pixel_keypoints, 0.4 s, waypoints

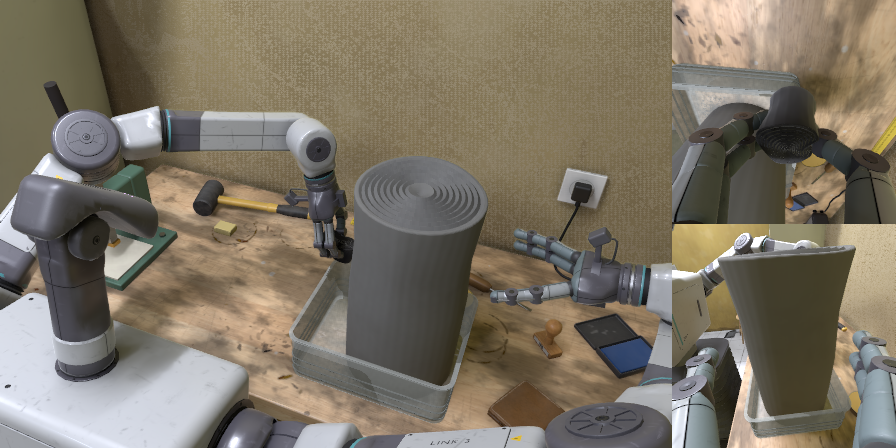R 272 66 861, -88 -12 47, 45 -53 72, 126, tips 0 -75 146, 12 75 147, -12 74 147. L 2 46 1141, 19 82 54, 35 -57 74, 25, tips 0 25 145, 12 -18 146, -12 -17 146. Camera 895, 2 -79 -61

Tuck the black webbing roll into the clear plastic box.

R759581500t500501500i500499500m500500500 L498487456508555457502569466t500493498i500507498m500506498
